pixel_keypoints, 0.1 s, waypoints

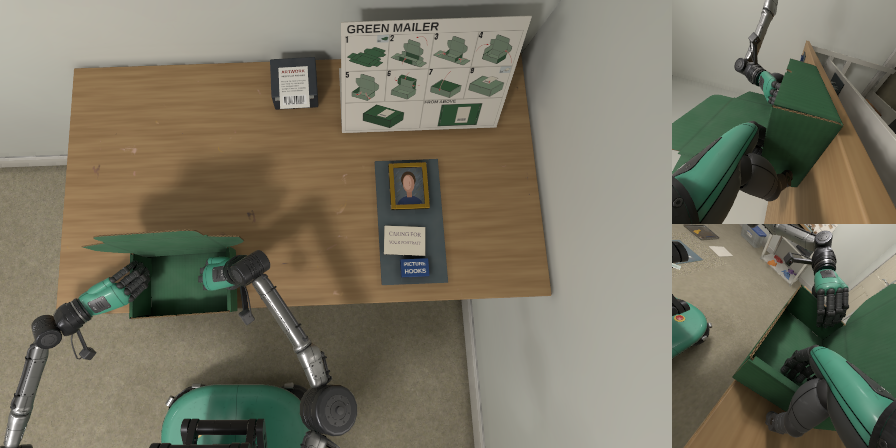R -271 147 1100, 5 17 98, -100 8 3, 58, tips 15 10 124, 21 84 125, 4 83 125, -12 83 121, -27 85 109. L -489 128 1087, 25 -54 81, -91 16 39, 13, tips 12 -36 122, 21 -63 124, 4 -65 125, -12 -68 122, -27 -71 110. Base. Camera 1928, 0 -18 -98

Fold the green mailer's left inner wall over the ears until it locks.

R379582517411584513379588516t500500500i502503500m499499501r500500500l500500500 L271624502301574499307573502t509475489i500505498m500510496r500508497l500506500 B500500500
